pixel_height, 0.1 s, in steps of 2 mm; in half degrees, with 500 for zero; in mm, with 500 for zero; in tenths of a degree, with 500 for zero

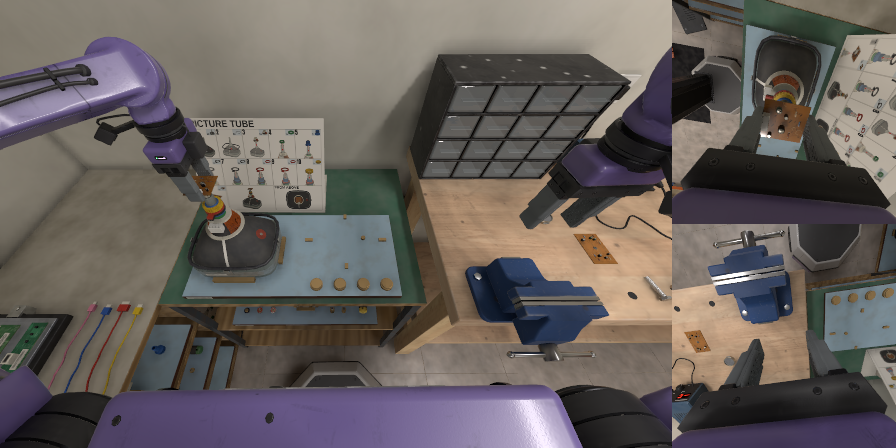R 344 305 233, 0 100 0, -100 0 -5, 60. L -284 360 362, 0 100 0, -2 0 100, 55. Base. Camera 1402, 0 81 58, 100 0 0

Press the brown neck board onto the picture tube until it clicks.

L201185518500500500490 B500500500
